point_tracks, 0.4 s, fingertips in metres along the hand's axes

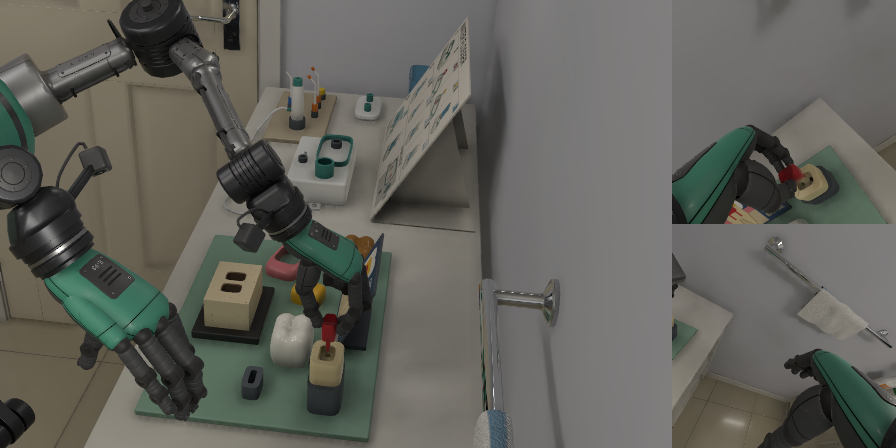R -186 143 812, -4 85 52, 94 22 -28, 96, tips 15 -12 123, 21 106 124, 4 106 125, -13 107 122, -28 104 102. L -8 123 1091, -5 85 53, -99 -11 8, 15, tips 15 -33 124, 23 -63 125, 6 -62 125, -10 -43 56, -22 -42 51. Camera 815, 4 -85 -52
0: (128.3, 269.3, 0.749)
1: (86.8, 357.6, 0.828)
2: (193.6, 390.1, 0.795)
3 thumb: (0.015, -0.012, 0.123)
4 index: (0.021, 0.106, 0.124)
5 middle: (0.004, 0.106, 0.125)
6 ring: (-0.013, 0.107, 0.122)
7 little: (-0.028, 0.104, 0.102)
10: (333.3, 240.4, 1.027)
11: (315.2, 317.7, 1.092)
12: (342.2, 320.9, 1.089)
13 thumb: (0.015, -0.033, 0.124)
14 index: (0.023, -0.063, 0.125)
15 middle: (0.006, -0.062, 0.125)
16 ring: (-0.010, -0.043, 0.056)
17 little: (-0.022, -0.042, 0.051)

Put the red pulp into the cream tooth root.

0: (128.3, 269.3, 0.749)
1: (86.9, 357.7, 0.828)
2: (193.7, 390.2, 0.796)
10: (332.9, 243.1, 1.030)
11: (319.8, 321.4, 1.093)
12: (335.7, 323.5, 1.091)
13 thumb: (0.015, -0.045, 0.121)
14 index: (0.022, -0.056, 0.123)
15 middle: (0.005, -0.056, 0.122)
16 ring: (-0.011, -0.043, 0.056)
